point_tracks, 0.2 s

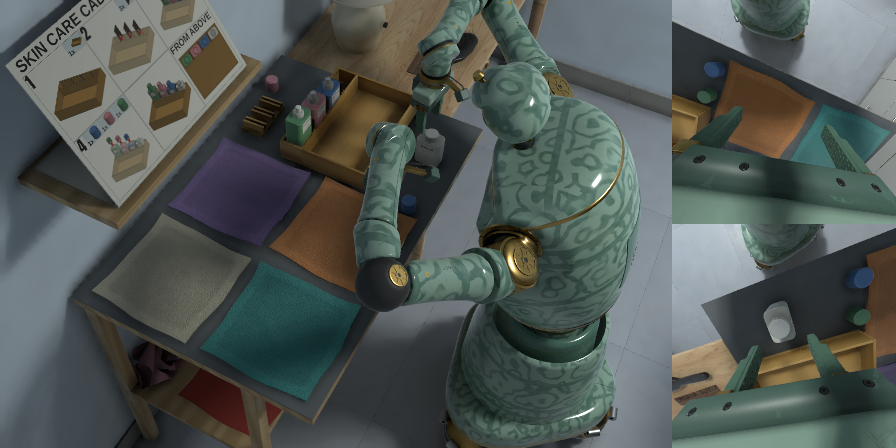R 218 -248 1886, -1 61 79, -56 65 -51, 64. L 100 -21 1647, -1 61 79, -31 75 -58, 110. Base. Camera 1481, 1 -61 -79
0: (432.8, 79.2, 1.791)
1: (436.2, 107.3, 1.908)
2: (418.4, 128.2, 1.865)
10: (386.9, 174.4, 1.551)
11: (374.7, 236.8, 1.609)
12: (392.0, 189.6, 1.684)
base: (0.000, 0.000, 0.000)

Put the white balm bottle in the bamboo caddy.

0: (436.2, 88.0, 1.809)
1: (438.8, 115.1, 1.926)
2: (423.5, 136.9, 1.882)
10: (386.9, 174.3, 1.552)
11: (374.7, 236.7, 1.609)
12: (392.0, 189.5, 1.685)
